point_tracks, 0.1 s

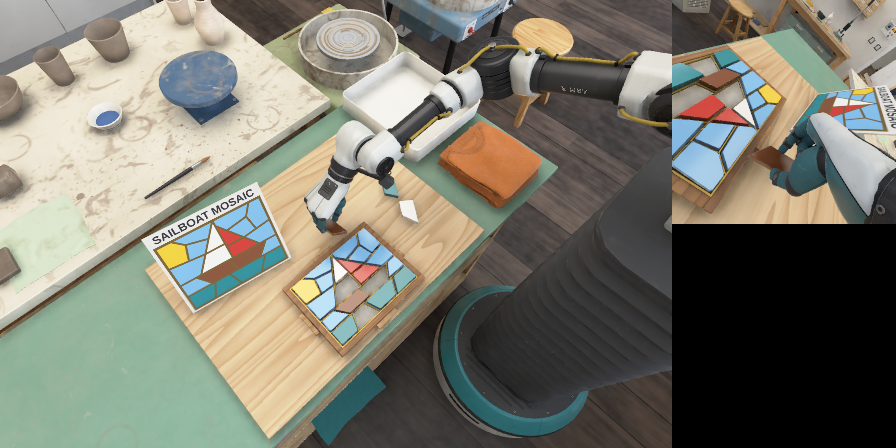R -18 0 973, -1 50 87, -67 64 -38, 15, tips 15 24 124, 16 63 126, 7 45 63, -10 42 56, -22 42 51. Base. Camera 924, -1 -49 -87
0: (327.3, 195.3, 0.869)
1: (332.4, 218.4, 0.979)
2: (322.7, 227.7, 0.966)
3: (0.015, 0.024, 0.124)
4: (0.016, 0.063, 0.126)
5: (0.007, 0.045, 0.063)
6: (-0.010, 0.042, 0.056)
7: (-0.022, 0.042, 0.051)
base: (0.000, 0.000, 0.000)

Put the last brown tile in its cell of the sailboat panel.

0: (339.0, 210.0, 0.849)
1: (340.4, 233.7, 0.957)
2: (337.1, 240.7, 0.947)
3: (0.016, 0.040, 0.120)
4: (0.018, 0.048, 0.121)
5: (0.007, 0.045, 0.062)
7: (-0.021, 0.041, 0.051)
